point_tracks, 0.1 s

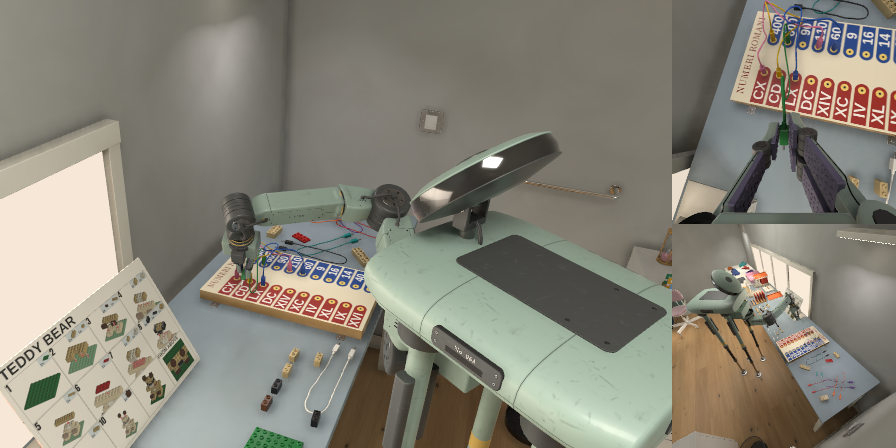R -239 114 1434, -8 57 82, 99 15 -1, 11. Base. Camera 1749, 7 -88 -47
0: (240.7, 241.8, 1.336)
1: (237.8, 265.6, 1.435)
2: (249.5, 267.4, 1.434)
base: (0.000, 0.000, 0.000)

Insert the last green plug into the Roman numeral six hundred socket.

0: (249.9, 243.9, 1.356)
1: (249.3, 260.6, 1.464)
2: (256.9, 261.7, 1.465)
